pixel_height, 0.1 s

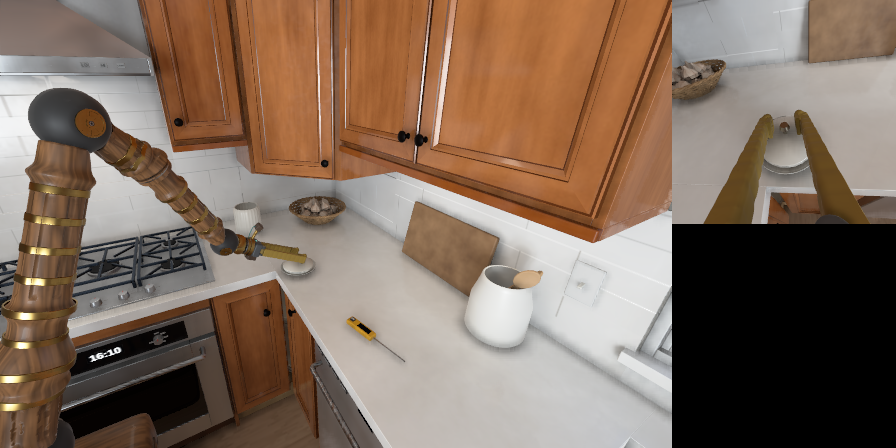R -165 660 1120, 72 47 51, 58 0 -82, 44. Camera 723, 0 42 91, 100 1 0

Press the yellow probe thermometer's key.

R295253071
